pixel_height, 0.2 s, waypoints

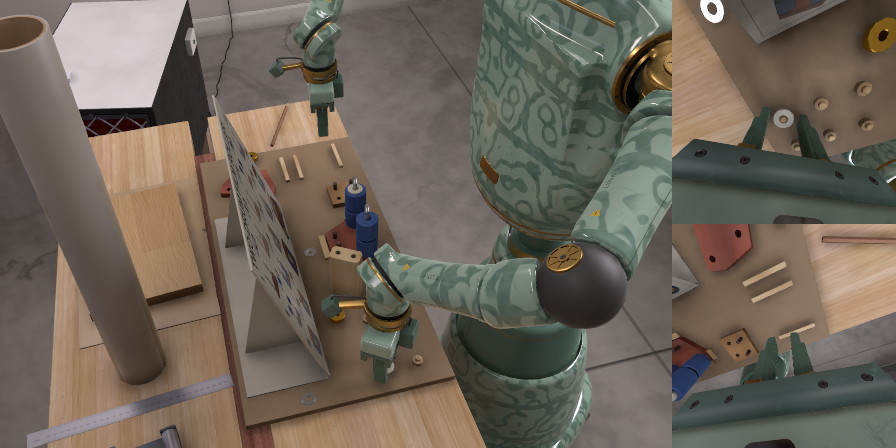R -54 846 1160, 0 100 0, -8 0 100, 20. L 50 929 631, -1 100 -1, 36 1 93, 39. Base. Camera 959, -2 70 72, 100 3 0

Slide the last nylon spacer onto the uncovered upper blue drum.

L385362031500500500461 B500500500
